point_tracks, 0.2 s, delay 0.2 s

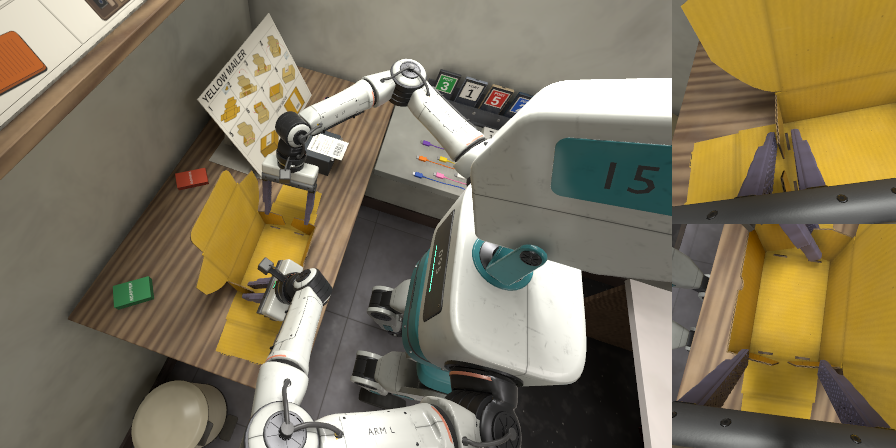R -133 -27 893, -15 69 71, -97 -26 4, 100. L -217 172 834, -66 18 73, 29 -83 47, 22. Base. Camera 874, 9 -46 -88
0: (288.8, 178.6, 0.808)
1: (307.6, 218.6, 0.891)
2: (265.6, 207.4, 0.896)
10: (274.9, 288.9, 0.746)
11: (253.3, 282.8, 0.843)
12: (246.5, 298.1, 0.824)
base: (0.000, 0.000, 0.000)

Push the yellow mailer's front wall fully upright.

0: (289.7, 181.2, 0.817)
1: (308.1, 220.2, 0.901)
2: (266.5, 209.0, 0.905)
10: (274.5, 287.7, 0.737)
11: (253.1, 281.7, 0.834)
12: (246.2, 297.1, 0.815)
